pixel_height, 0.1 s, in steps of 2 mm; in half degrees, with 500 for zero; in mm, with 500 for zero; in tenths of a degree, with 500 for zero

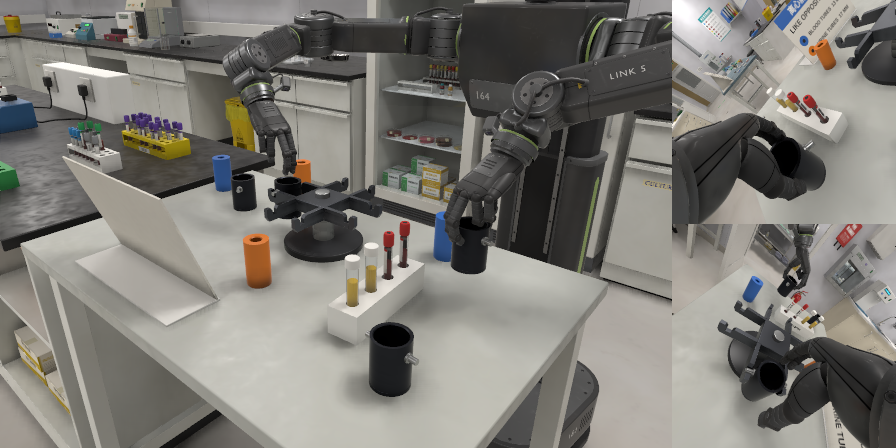R -112 305 964, 0 100 1, 52 1 -85, 66, tips 13 0 105, 20 78 106, 5 79 105, -8 33 55, -18 33 50. L 193 325 688, 0 100 0, 85 0 53, 46, tips 13 -8 105, 20 -67 106, 5 -67 105, -9 -35 47, -18 -35 43. Base. Camera 1241, -1 41 91, 100 1 0

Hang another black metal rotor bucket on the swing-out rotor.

R269157469499554500500t500501500i500500500m500499500l500500500 L443197472501554500485t501489499i499505499m500506499r500500500l500500500 B500500500
